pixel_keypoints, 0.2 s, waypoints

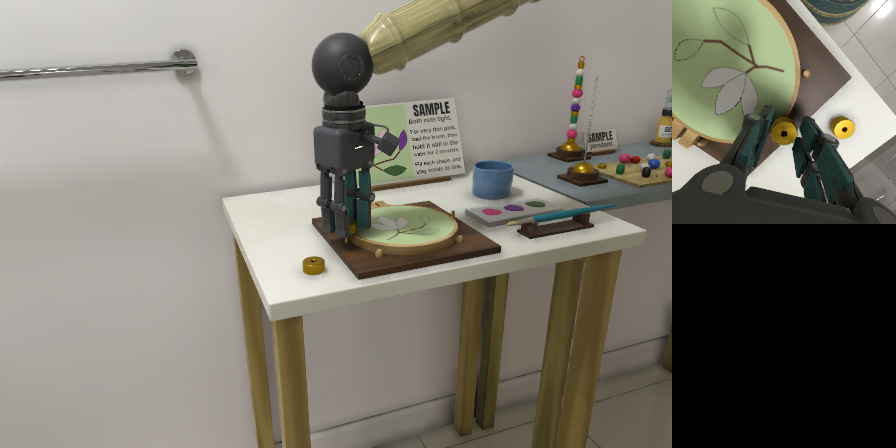R 16 -9 828, 3 93 37, -71 28 -65, 36. Base. Camera 351, -3 -93 -37

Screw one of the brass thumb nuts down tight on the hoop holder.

R508378499521487489499495509 B500500500
